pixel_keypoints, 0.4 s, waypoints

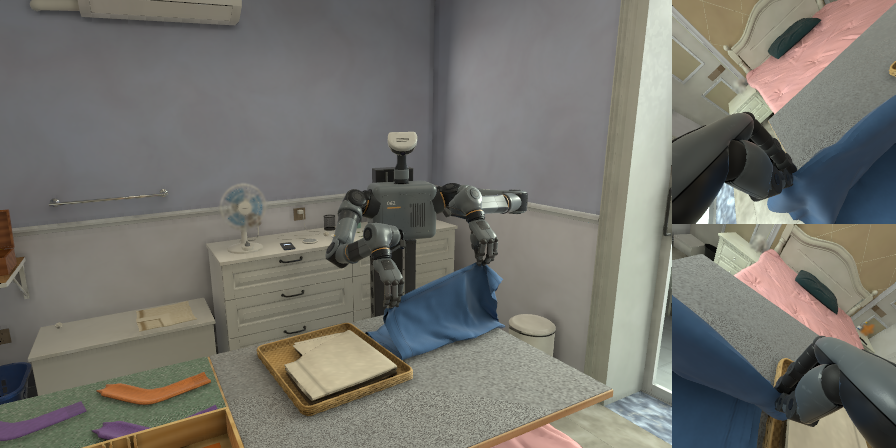R 181 242 1409, 3 97 23, 27 21 -94, 0, tips 14 41 123, 24 50 125, 6 51 125, -13 48 121. L 481 124 1512, 3 97 23, -31 -21 93, 0, tips 14 -41 123, 24 -48 124, 6 -51 126, -13 -48 121. Base. Camera 1541, -3 -97 -22

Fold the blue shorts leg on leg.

R557559501556612501558615501t508531484i498478489m500487493r501500501 L644501501640552501644554501t508467483i498519490m500514492r500500500 B499500500
